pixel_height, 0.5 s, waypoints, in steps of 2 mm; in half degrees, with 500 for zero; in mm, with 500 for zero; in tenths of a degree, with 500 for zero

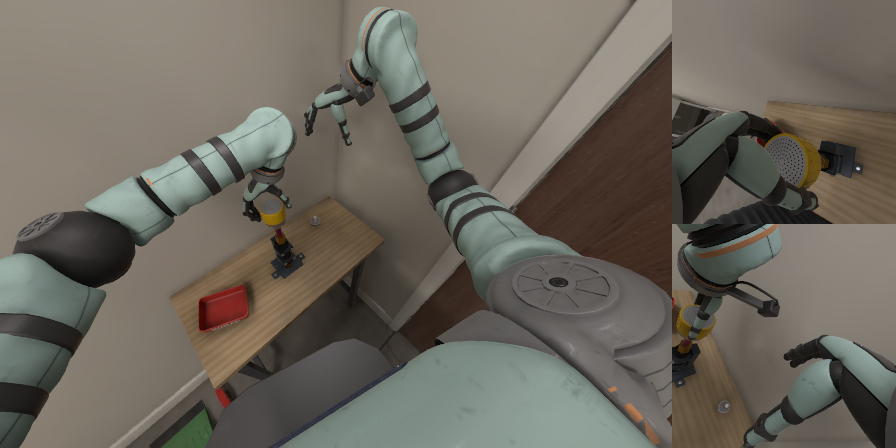R -12 271 470, 0 100 0, -91 0 42, 81, tips 13 -10 103, 18 89 104, 3 90 105. L -143 404 362, 31 95 5, 93 -31 17, 66, tips 13 0 104, 18 -79 105, 3 -79 105. Base. Camera 1444, 2 78 62, 100 -2 0

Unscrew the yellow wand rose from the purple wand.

R327135587t500500500 L272209520500495500478t500490500i500506500m501504500 B500500500
